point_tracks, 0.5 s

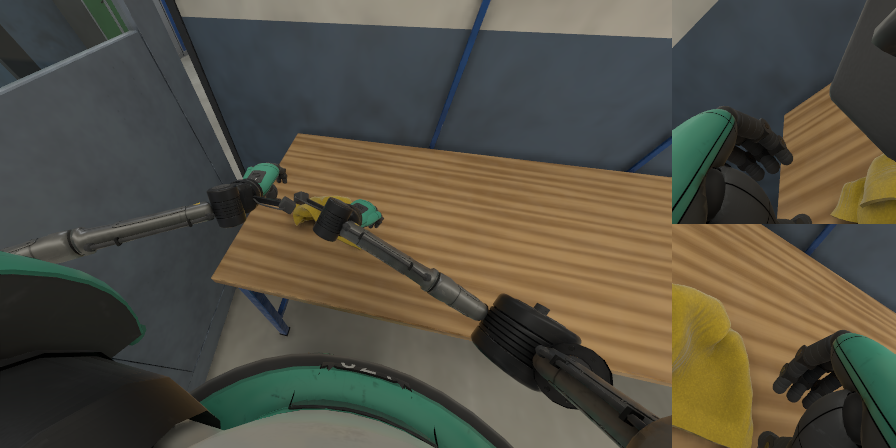R 60 10 618, 9 52 85, 58 -72 38, 34, tips 15 23 124, 21 71 125, 4 72 125, -12 72 122, -28 74 109. L -152 -92 610, 8 21 98, -12 97 -20, 44, tips 15 -17 124, 21 -76 125, 4 -77 125, -12 -77 122, -28 -79 109. Base. Head 12 50. Camera 585, -1 -61 -79
0: (356.2, 200.4, 0.516)
1: (351.2, 233.8, 0.608)
2: (361.9, 219.6, 0.628)
3: (0.015, 0.023, 0.124)
4: (0.021, 0.071, 0.125)
5: (0.004, 0.072, 0.125)
6: (-0.012, 0.072, 0.122)
7: (-0.028, 0.074, 0.109)
10: (261.9, 169.9, 0.493)
11: (277.2, 200.4, 0.604)
12: (281.3, 178.3, 0.617)
13: (0.015, -0.017, 0.124)
14: (0.021, -0.076, 0.125)
15: (0.004, -0.077, 0.125)
16: (-0.012, -0.077, 0.122)
17: (-0.028, -0.079, 0.109)
base: (0.000, 0.000, 0.000)
head: (0.210, 0.874)

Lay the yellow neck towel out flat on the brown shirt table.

0: (355.8, 206.8, 0.534)
1: (351.0, 238.2, 0.626)
2: (361.3, 224.3, 0.646)
3: (0.015, 0.023, 0.125)
7: (-0.028, 0.075, 0.109)
10: (262.6, 186.6, 0.511)
11: (283.6, 207.3, 0.627)
12: (290.5, 185.5, 0.626)
13: (0.015, -0.018, 0.124)
15: (0.004, -0.076, 0.125)
